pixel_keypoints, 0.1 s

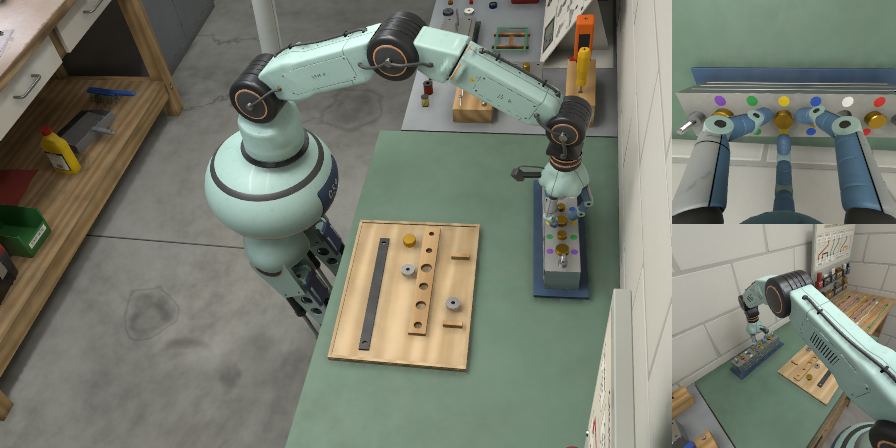R 472 -20 1530, 16 67 72, 63 -63 45, 32, tips 0 -24 147, 21 12 147, -21 12 146. Base. Camera 1270, -16 -67 -72

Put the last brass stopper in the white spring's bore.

R709414495700490494713464497t500500500i500500500m500500500 B500500500
